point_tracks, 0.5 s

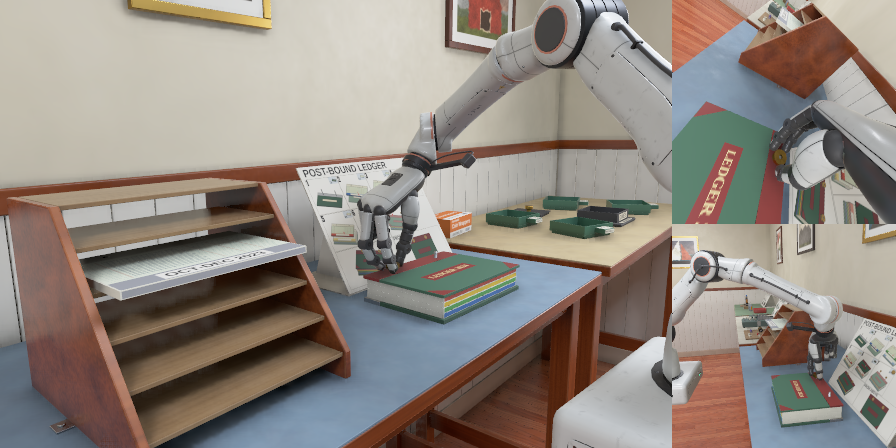R 116 75 1089, 2 98 19, -86 12 -50, 21, tips 12 43 177, 43 80 178, 15 91 177, -14 59 88, -31 58 80. Base. Camera 351, -2 -98 -18
0: (390.9, 201.8, 1.067)
1: (399.1, 257.7, 1.100)
2: (383.0, 260.7, 1.079)
3: (0.012, 0.043, 0.177)
4: (0.043, 0.080, 0.178)
5: (0.015, 0.091, 0.177)
6: (-0.014, 0.059, 0.088)
7: (-0.031, 0.058, 0.080)
base: (0.000, 0.000, 0.000)

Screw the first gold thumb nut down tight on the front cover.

0: (390.9, 201.7, 1.067)
1: (395.5, 258.3, 1.095)
2: (386.7, 260.0, 1.084)
3: (0.021, 0.058, 0.175)
4: (0.034, 0.075, 0.177)
5: (0.012, 0.078, 0.175)
